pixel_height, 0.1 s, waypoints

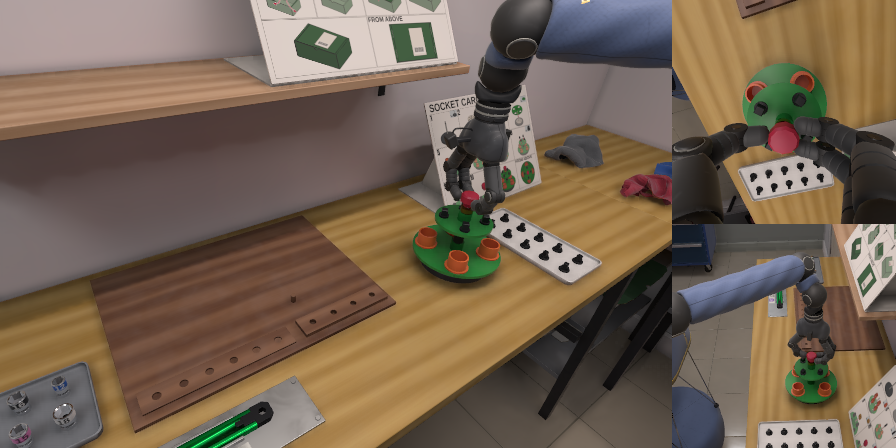R 294 419 730, 1 100 -1, -27 1 96, 28, tips 0 -28 159, 15 21 160, -15 23 161. Base. Camera 574, 3 55 83, 100 -6 0

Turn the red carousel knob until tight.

R468202155500451500510t500496500i500508500m500506500 B500500499
